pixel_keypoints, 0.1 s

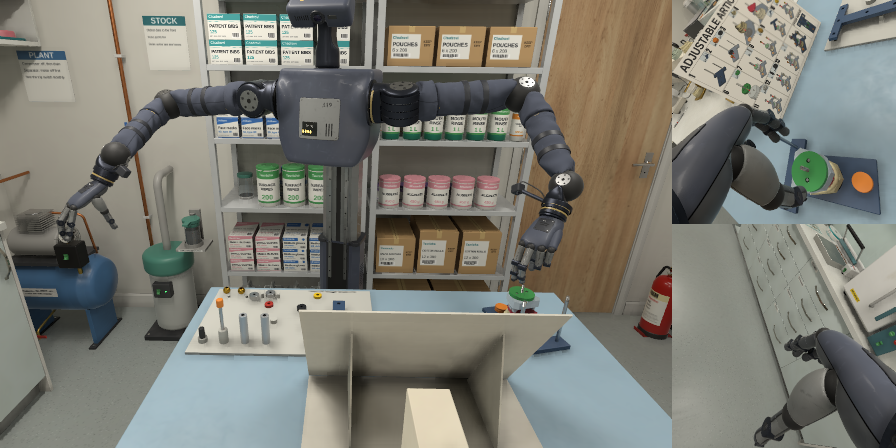R -680 19 1108, -1 93 36, -70 25 -67, 96, tips 15 -12 123, 21 106 124, 4 106 125, -13 107 122, -28 104 102. L 452 113 953, -3 93 36, 71 -24 67, 66, tips 15 -6 124, 24 -87 126, 6 -87 125, -10 -41 66, -22 -39 59. Base. Camera 615, 1 -93 -37

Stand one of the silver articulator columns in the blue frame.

R247447500t500500500 L694501493690563492676579499t500500500i500501500m500500500r500500500l500500500 B500500500
